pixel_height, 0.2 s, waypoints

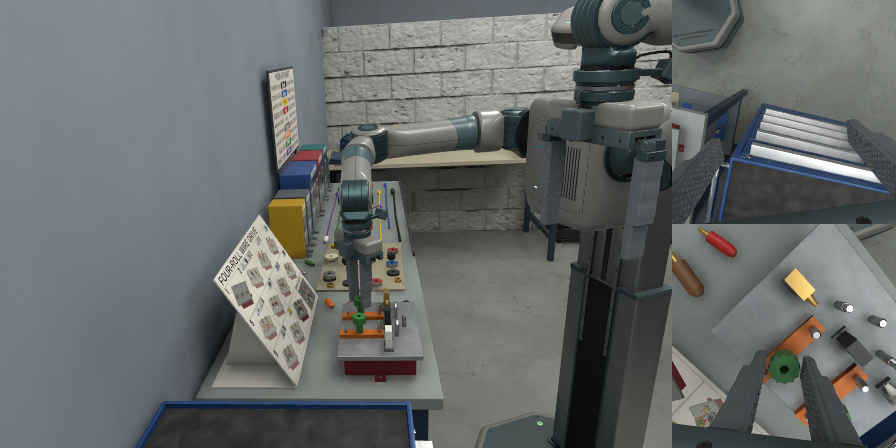R 28 560 1057, 0 100 0, 57 0 -82, 36. L 315 235 602, 0 100 0, 31 0 -95, 128. Base. Camera 684, -2 33 94, 100 5 0

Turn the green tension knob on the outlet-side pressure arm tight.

R359298124500498500500 L586230449500500500500 B500500500
